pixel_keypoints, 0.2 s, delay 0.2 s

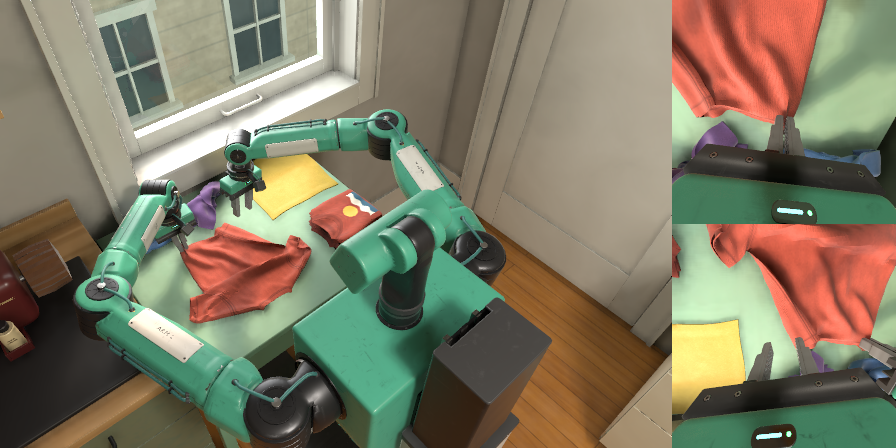R -260 -44 1477, -8 72 69, -64 49 -59, 33. L -422 60 1453, 5 64 77, -81 48 -34, 4. Base. Camera 1912, 1 -67 -74

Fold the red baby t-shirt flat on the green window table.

R398434498406477499393492498 L325496492336540494346531495 B500500500
